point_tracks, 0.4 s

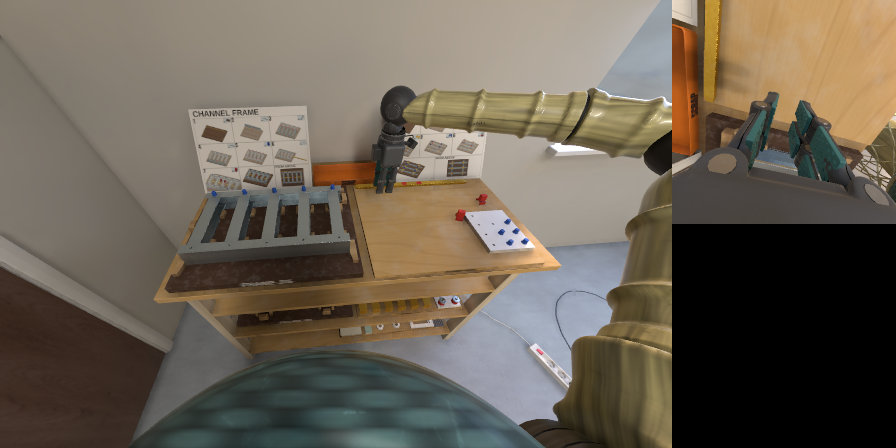R 150 -125 710, -1 69 72, 9 72 -69, 25. Base. Head 0 46. Camera 553, 0 -70 -72
0: (389.2, 148.1, 0.624)
1: (380.6, 179.3, 0.726)
2: (384.0, 187.9, 0.694)
base: (0.000, 0.000, 0.000)
head: (0.000, 0.800)

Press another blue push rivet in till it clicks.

0: (433.8, 154.1, 0.599)
1: (418.8, 185.8, 0.701)
2: (424.2, 194.8, 0.669)
base: (0.000, 0.000, -0.001)
